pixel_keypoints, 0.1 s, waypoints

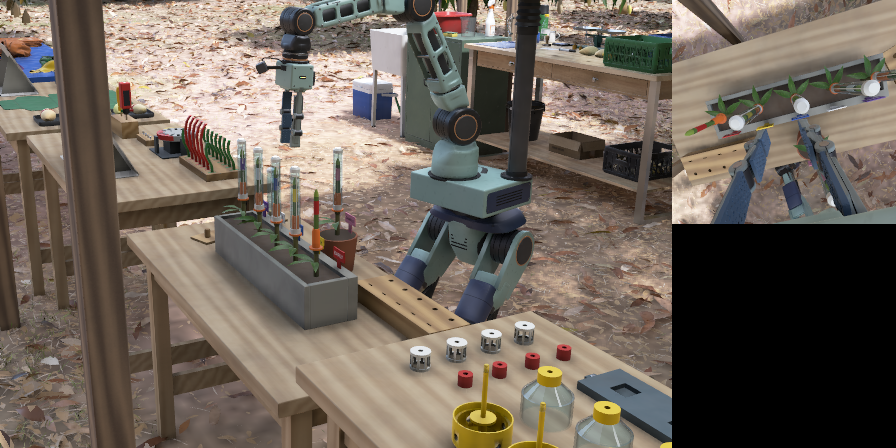R -113 -217 2113, -8 96 27, -47 -27 84, 44. Camera 1550, 1 -95 -31

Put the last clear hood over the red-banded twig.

R454294525456369525446362524
